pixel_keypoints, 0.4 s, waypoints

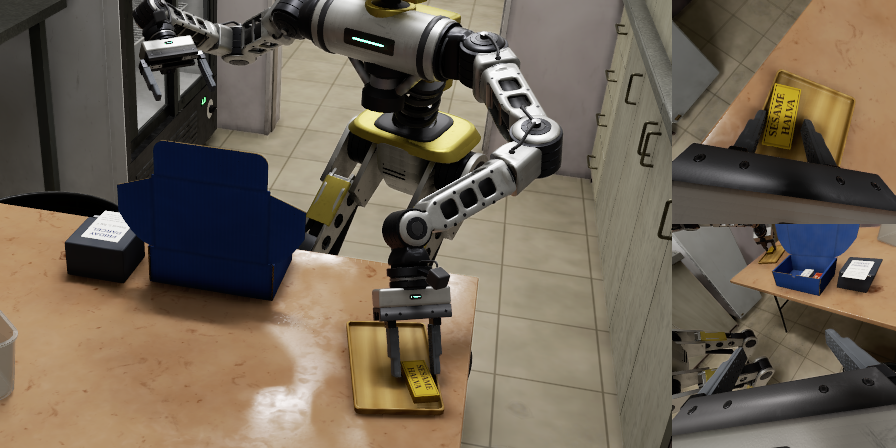R -316 -281 1893, 41 83 -37, -86 22 -47, 110. L 120 216 1369, 6 100 -6, -98 4 -20, 50. Base. Camera 1518, 6 -88 -48

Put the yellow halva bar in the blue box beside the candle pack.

R329233500 L567598501551719501592714500 B500500500
